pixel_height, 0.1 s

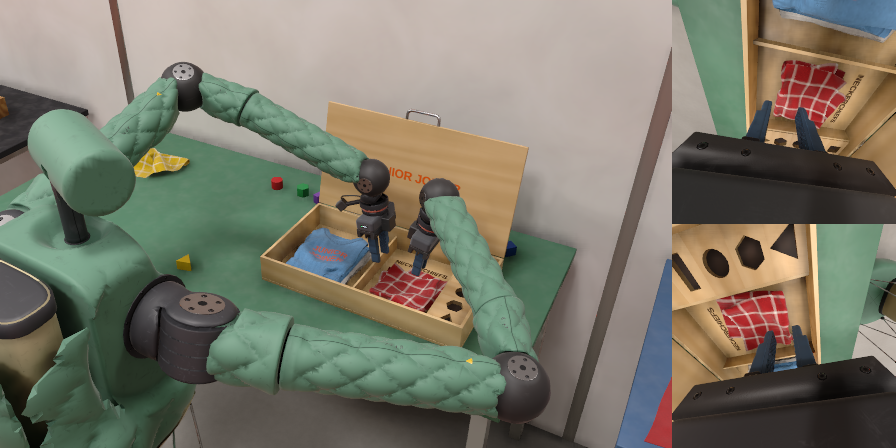R 199 1013 1309, -14 99 8, -49 0 -87, 24. L 108 1016 1368, 13 99 -8, 53 0 85, 34. Base. Camera 1172, 0 56 83, 100 0 0

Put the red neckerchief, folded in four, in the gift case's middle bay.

R420266164500501499500 L381250156502512501500 B500500500
